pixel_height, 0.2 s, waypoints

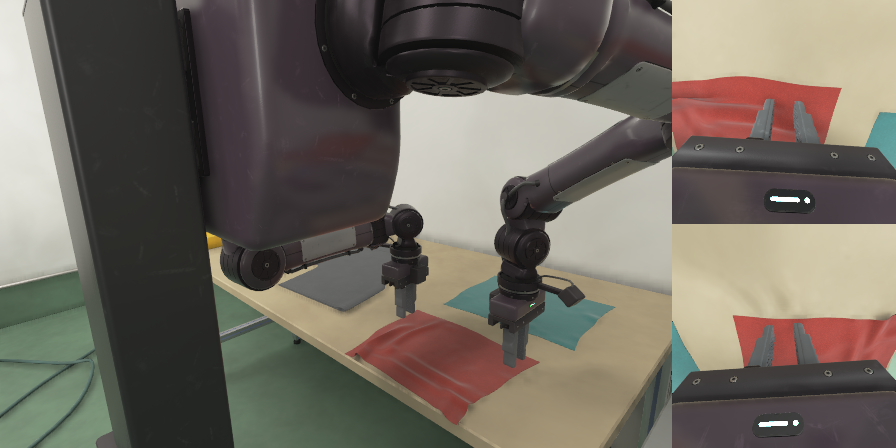R 297 417 639, 0 100 0, -76 0 -64, 24. L 138 419 844, -1 100 0, 74 1 67, 23. Base. Camera 455, -1 24 97, 100 5 0

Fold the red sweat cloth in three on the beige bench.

R519352031500500500500 L411307029500502500500 B500500500
